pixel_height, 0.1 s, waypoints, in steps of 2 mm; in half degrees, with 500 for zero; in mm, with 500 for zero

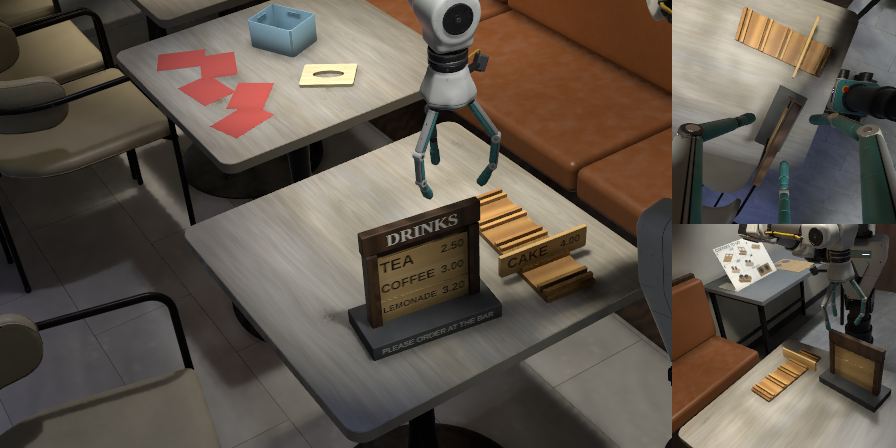R 91 979 1402, -2 100 0, 30 1 -95, 91, tips 0 -56 199, 43 25 199, -44 25 199. Camera 2005, -5 60 80, 100 9 0

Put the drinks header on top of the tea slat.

R480153521500500499499t500504500i501500500m500500500
